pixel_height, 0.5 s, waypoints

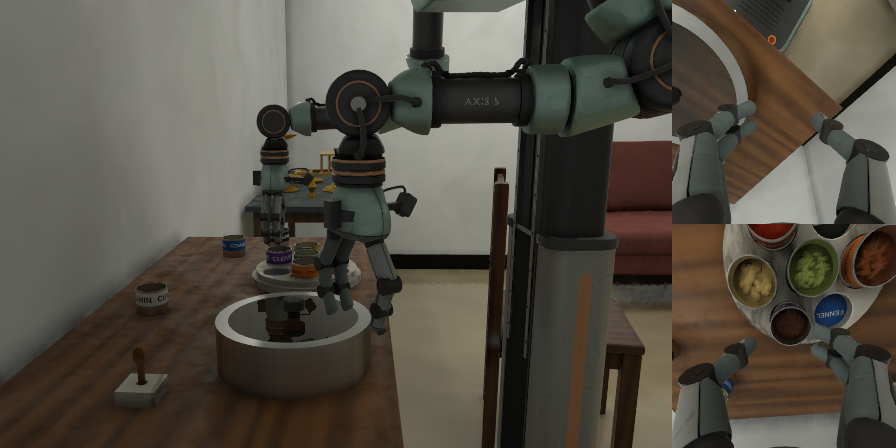R -129 281 1224, -1 100 0, -10 0 -99, 61, tips 0 -40 145, 12 39 146, -12 38 147. L 24 240 647, 0 100 1, 55 1 -84, 61, tips 0 40 145, 12 -39 146, -12 -38 146. Base. Camera 373, 0 21 98, 100 1 0

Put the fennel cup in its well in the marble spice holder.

R233221084500547500501t500500500i500500500m500500500 L356308133500500500501t500500500i500500500m500500500 B500500500
